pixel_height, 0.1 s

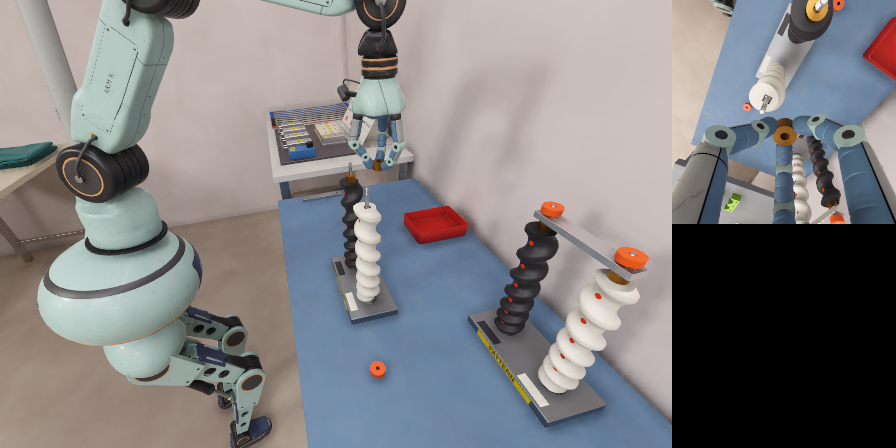R 65 234 559, -1 100 -1, 98 1 21, 18, tips 0 -15 147, 15 9 146, -16 9 146. Base. Camera 619, -4 56 83, 100 7 0

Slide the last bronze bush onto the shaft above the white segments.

R372170376499500500485t500508497i492494496m510494496 B500500500
